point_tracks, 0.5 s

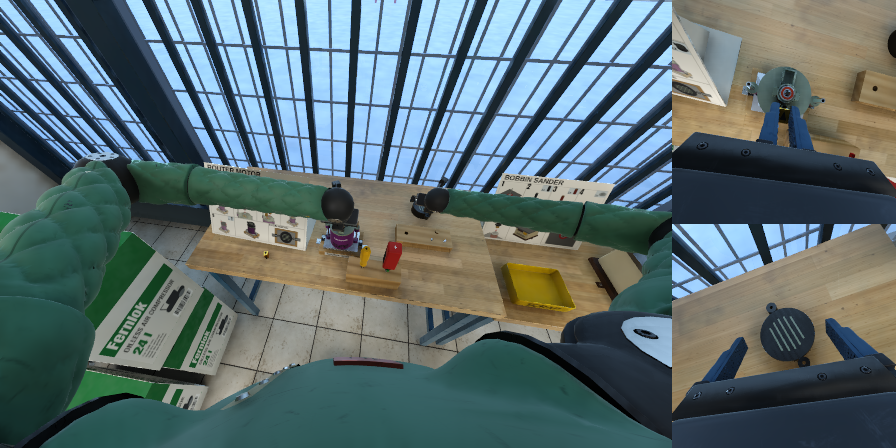R 394 -94 980, 19 -6 98, 96 22 -17, 110. L 18 -4 770, 8 21 98, 99 13 -10, 14. Base. Head -8 52. Camera 799, 0 -61 -79
0: (431.4, 200.4, 0.862)
1: (409.9, 198.6, 0.991)
2: (440.5, 204.6, 0.968)
10: (338.0, 213.0, 0.653)
11: (345.2, 222.5, 0.768)
12: (335.3, 221.1, 0.771)
base: (0.000, 0.000, 0.000)
head: (-0.141, 0.908)

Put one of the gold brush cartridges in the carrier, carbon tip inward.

0: (431.5, 200.4, 0.862)
1: (410.0, 198.6, 0.991)
2: (440.6, 204.6, 0.968)
10: (338.4, 215.0, 0.665)
11: (343.4, 223.7, 0.781)
12: (337.8, 223.0, 0.783)
